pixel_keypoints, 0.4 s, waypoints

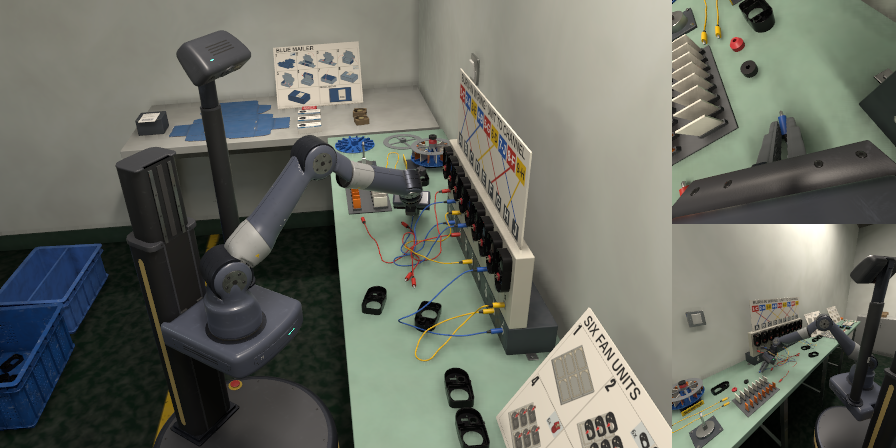R 250 -42 1939, 18 33 93, 98 5 -21, 11. Base. Camera 956, -6 -87 -49

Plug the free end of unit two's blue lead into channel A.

R569441495575463492581464491 B500500500
